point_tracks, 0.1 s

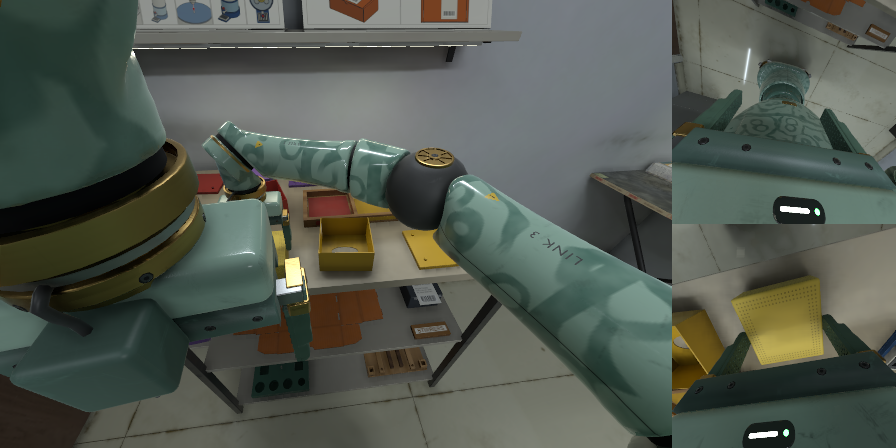R -158 47 509, 0 76 64, -99 9 -10, 100. L -86 99 174, 0 76 65, 98 -14 17, 110. Base. Head -13 40. Camera 415, 0 -76 -65
0: (247.7, 198.0, 0.432)
1: (289.3, 242.2, 0.515)
2: (231.8, 247.5, 0.503)
10: (121.2, 241.4, 0.096)
11: (305.4, 339.0, 0.185)
12: (115.9, 381.4, 0.163)
base: (0.000, 0.000, 0.000)
head: (-0.221, 0.702)

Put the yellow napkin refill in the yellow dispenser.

0: (246.8, 195.0, 0.428)
1: (288.1, 240.0, 0.511)
2: (231.7, 245.1, 0.499)
10: (121.6, 241.2, 0.096)
11: (305.5, 338.8, 0.185)
12: (116.1, 381.2, 0.163)
